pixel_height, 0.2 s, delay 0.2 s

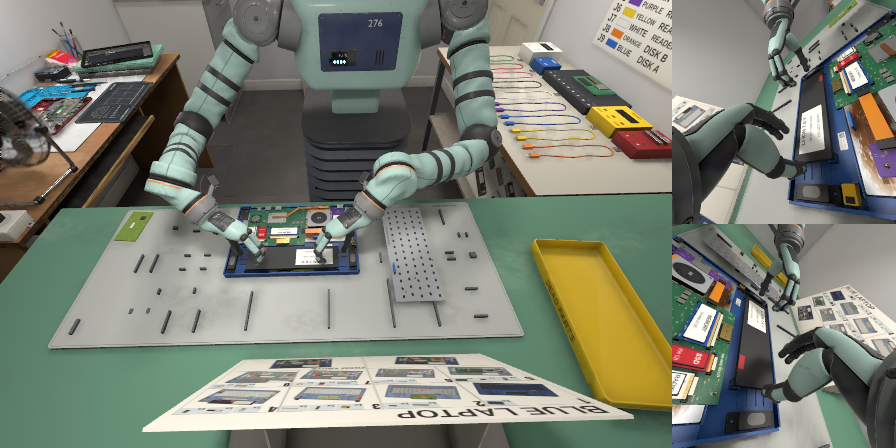R -189 528 405, 18 98 -10, 86 -21 -47, 44, tips 13 11 105, 18 67 105, 3 68 105. L -14 528 409, -17 98 -11, 83 21 51, 44, tips 13 -11 104, 18 -68 105, 3 -68 105. Base. Camera 581, -1 73 68, 100 1 0

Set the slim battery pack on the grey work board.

R251259032501500500501t500500500i500500500m500500500 L332257032500500500501t500500500i500500500m500500500
